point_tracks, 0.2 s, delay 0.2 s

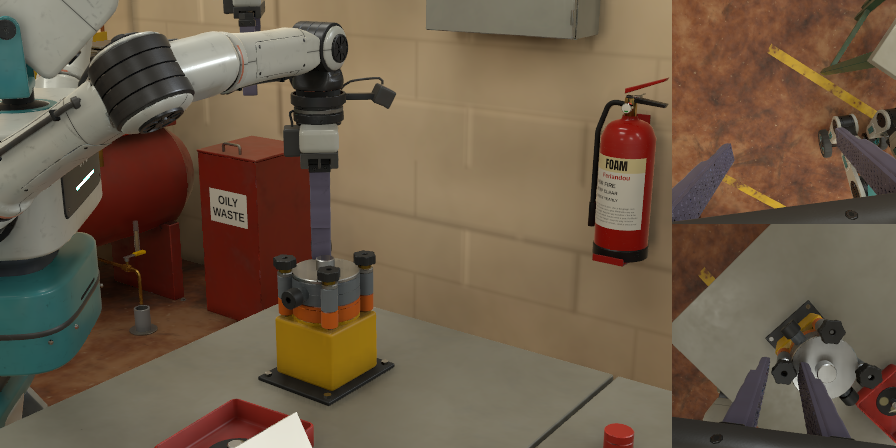R -19 27 1285, 1 95 30, 2 30 -95, 36. L -149 -254 1746, 2 95 30, 1 30 -95, 128. Camera 572, -2 -95 -30
0: (318.4, 154.6, 1.249)
1: (320.2, 236.7, 1.312)
2: (320.3, 250.1, 1.258)
10: (249.0, 13.0, 1.710)
11: (248.9, 88.0, 1.675)
12: (254.7, 74.9, 1.817)

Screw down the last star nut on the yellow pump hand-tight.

0: (318.4, 155.0, 1.249)
1: (303.6, 240.2, 1.300)
2: (337.7, 247.4, 1.269)
